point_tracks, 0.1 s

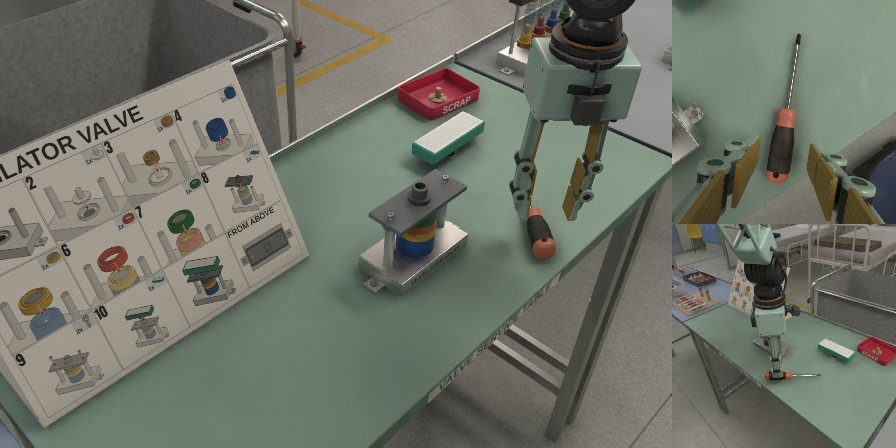R 308 -33 1047, 0 76 66, 100 -1 1, 58. Camera 736, 0 -75 -66
0: (564.5, 131.2, 0.968)
1: (520.3, 200.7, 1.046)
2: (573.7, 200.3, 1.047)

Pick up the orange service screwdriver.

0: (559.6, 144.7, 0.983)
1: (516.4, 212.1, 1.061)
2: (569.2, 212.1, 1.061)
